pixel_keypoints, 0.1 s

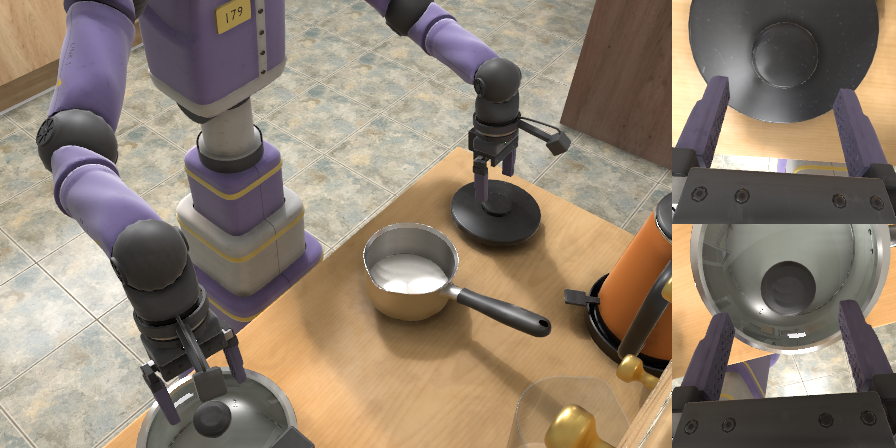R -137 174 682, 16 82 55, -80 44 -42, 68. L 255 -70 1049, 13 76 63, -66 54 -51, 68. Camera 789, -1 -69 -72

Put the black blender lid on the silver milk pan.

R322559479394663482320730482 L658336500
